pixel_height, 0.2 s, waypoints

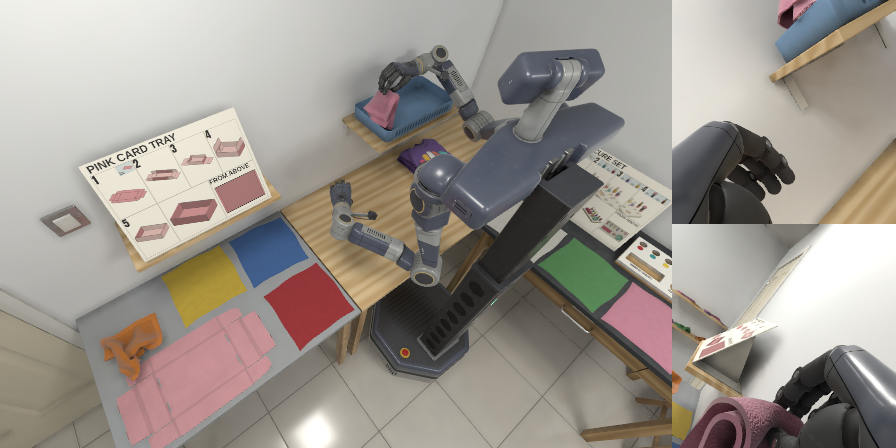R 200 719 1104, -62 69 -37, -60 -72 -36, 6, tips 14 40 122, 22 61 125, 4 61 125, -13 56 122, -28 58 109. L 64 982 834, 11 81 58, 10 57 -81, 34, tips 15 -22 124, 21 -72 125, 4 -71 125, -13 -72 121, -28 -74 109. Base. Camera 1225, 2 81 58, 100 -2 0

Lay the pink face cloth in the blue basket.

R386094492501500499494t502510496i499492497m500496498r500500500l500501500 L346195243500500500501t500500500i500501500m500500500r500500500l500501500
